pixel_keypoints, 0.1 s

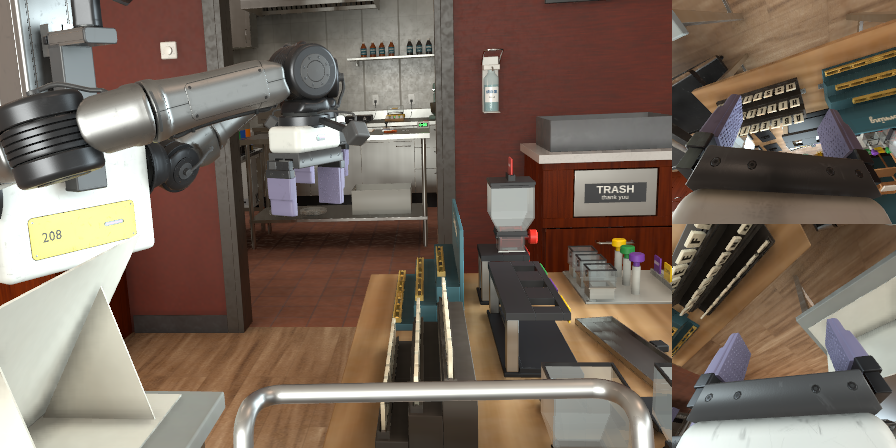R -38 -33 952, 5 98 19, -59 19 -79, 94. L -25 -95 1286, 5 98 19, 59 -19 79, 94. Base. Camera 508, -5 -98 -19

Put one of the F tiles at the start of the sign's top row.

R467333501496455501445473501 L482326501503417500467429500 B500500430
